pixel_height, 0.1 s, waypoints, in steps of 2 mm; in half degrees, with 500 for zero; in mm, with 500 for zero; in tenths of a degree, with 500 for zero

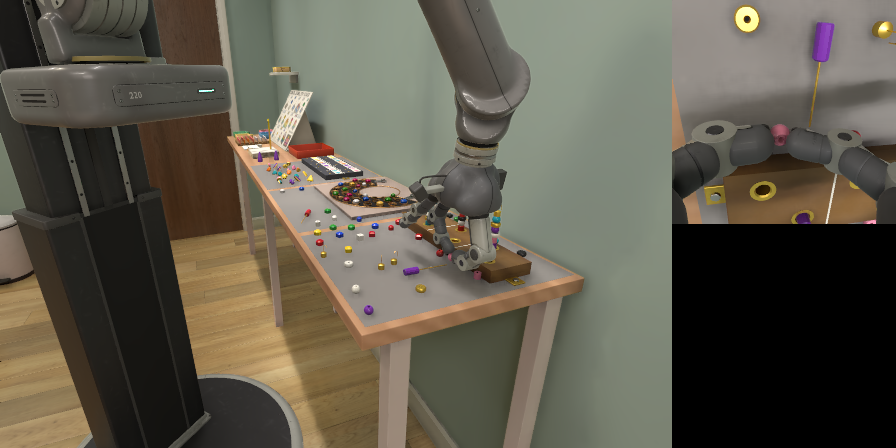R 192 295 595, -5 98 17, -32 -18 93, 7, tips 0 -19 158, 30 116 164, 0 12 160, -30 114 165. Base. Camera 1138, -1 36 93, 100 3 0

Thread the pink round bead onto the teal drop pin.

R438220441500500501493t500502499i500502499m500498499r500497502 B500500501
